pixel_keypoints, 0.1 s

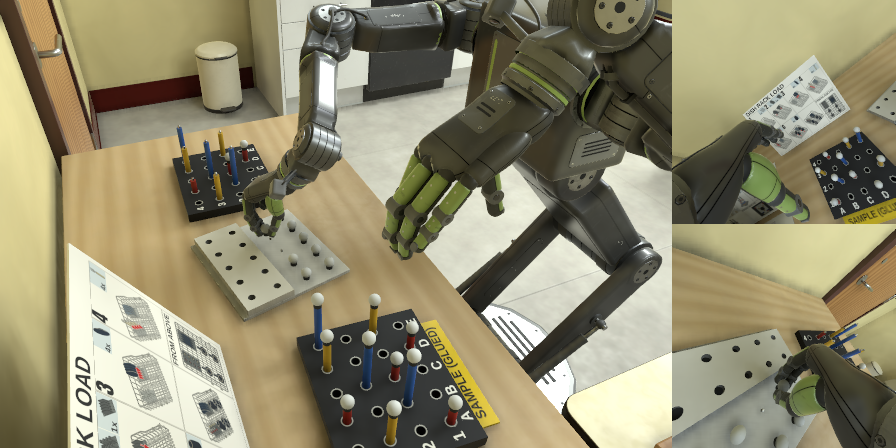R -131 11 1005, 1 79 62, -91 -25 33, 6, tips 15 38 124, 23 59 125, 6 58 125, -10 41 59, -21 40 53. L 110 -5 526, 0 79 61, 93 -23 30, 96, tips 15 12 123, 21 -106 124, 4 -106 125, -13 -107 122, -28 -104 102. Base. Camera 678, 0 -79 -61

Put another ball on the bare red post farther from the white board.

R401404514414484515404481511t501507498i499497499m500496498r500501498l500500499 L625324501656471501556510501 B500500500
